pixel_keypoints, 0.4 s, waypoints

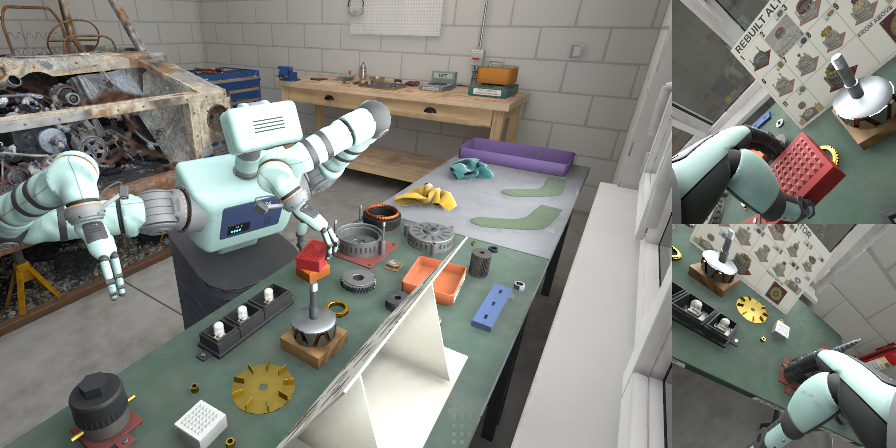R -425 102 786, -9 85 52, 59 47 -66, 81, tips 13 -10 103, 18 89 104, 3 90 105. L -47 65 952, 0 90 44, -94 -15 31, 52, tips 13 -6 104, 20 -70 105, 5 -71 105. Base. Camera 606, 1 -90 -43

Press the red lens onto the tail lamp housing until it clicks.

R264498500271557500283600500t500500500 L435489479429556482449566478t502472495i499516498m500515497 B500500500
